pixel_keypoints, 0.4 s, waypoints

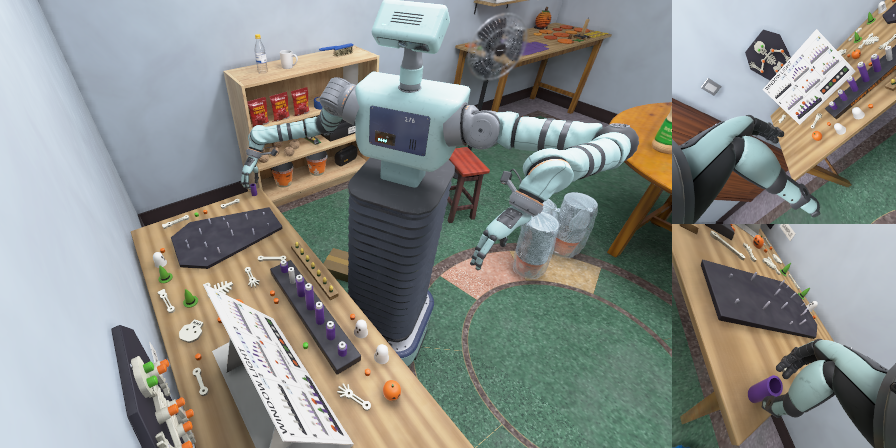R -359 -172 1599, 2 76 65, -55 55 -63, 36, tips 13 16 105, 20 64 106, 5 63 106. L 337 63 819, 2 76 65, 80 -40 45, 81, tips 13 10 103, 18 -89 104, 3 -90 105. Base. Camera 957, -2 -76 -65

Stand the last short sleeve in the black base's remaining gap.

R412408508420440505413447510t500505500i500493499m500494499 L667477500 B500500500
